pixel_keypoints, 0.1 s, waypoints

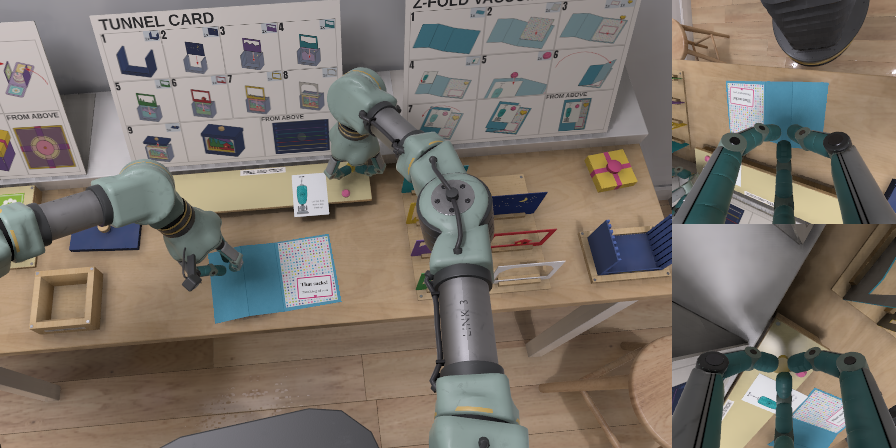R 32 -108 1149, 0 39 92, 12 92 -38, 12, tips 0 -15 132, 12 6 132, -11 7 132. L -189 68 1014, 32 48 82, -73 67 -10, 10, tips 0 13 147, 11 -6 147, -11 -7 147. Base. Camera 1081, 0 -39 -92

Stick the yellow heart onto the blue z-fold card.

R517370497513411495516424499t500503499i496497497m504498497 L353508501382567500397547501t500500500i500501500m500500500 B501499500
